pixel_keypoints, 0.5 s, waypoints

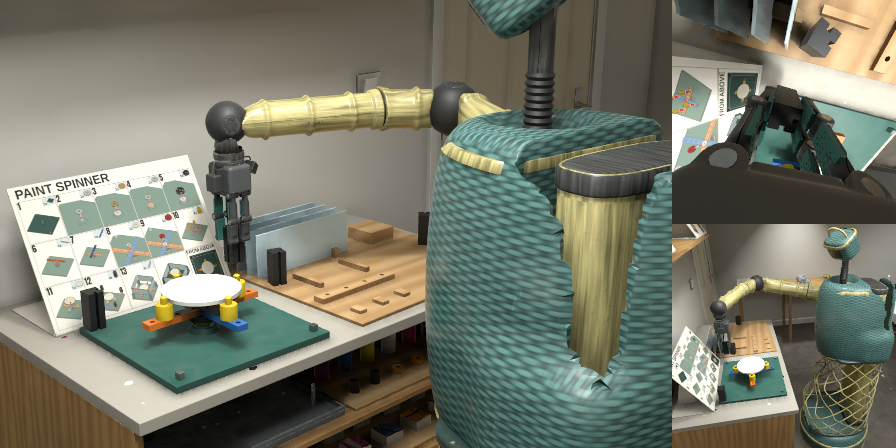R -216 16 1976, 2 96 28, 65 20 -73, 32. Base. Camera 731, -1 -96 -29

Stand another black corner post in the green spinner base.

R392442503389521501400528505
